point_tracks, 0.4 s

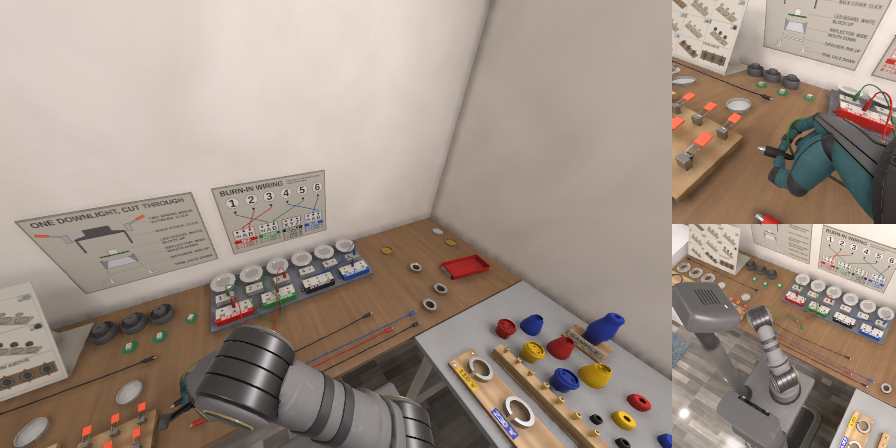R -398 461 587, -49 83 27, -46 -51 73, 1, tips 14 28 90, 18 47 92, 6 37 53. Base. Camera 756, 0 -82 -57
0: (197.8, 368.7, 0.555)
1: (183.1, 403.2, 0.580)
2: (183.3, 394.4, 0.595)
3: (0.014, 0.028, 0.090)
4: (0.018, 0.047, 0.092)
5: (0.006, 0.037, 0.053)
base: (0.000, 0.000, 0.000)

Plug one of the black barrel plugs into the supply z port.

0: (202.7, 348.3, 0.536)
1: (198.0, 378.6, 0.582)
2: (196.5, 371.2, 0.594)
3: (0.016, 0.038, 0.086)
4: (0.017, 0.038, 0.087)
